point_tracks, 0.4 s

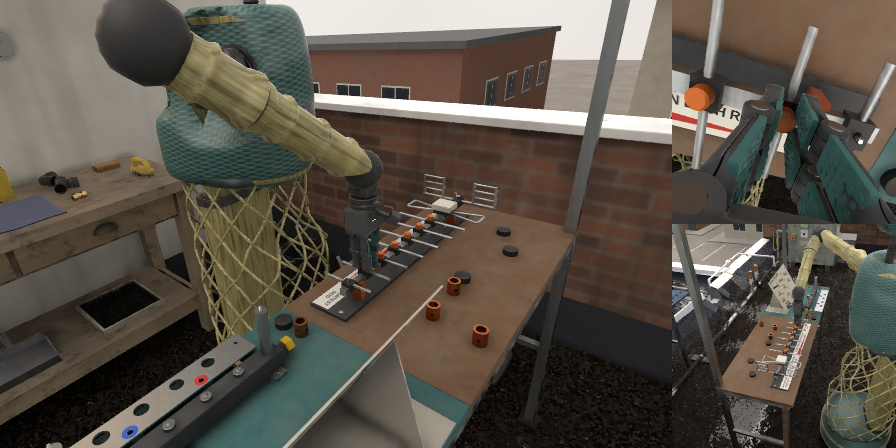R 71 89 989, 6 90 44, -63 37 -68, 13. Base. Camera 616, -5 -90 -44
0: (362.9, 214.8, 0.936)
1: (368.3, 257.1, 1.000)
2: (360.2, 263.0, 0.977)
base: (0.000, 0.000, 0.000)

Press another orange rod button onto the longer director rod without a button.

0: (363.3, 214.5, 0.936)
1: (370.0, 255.7, 1.004)
2: (358.9, 263.8, 0.973)
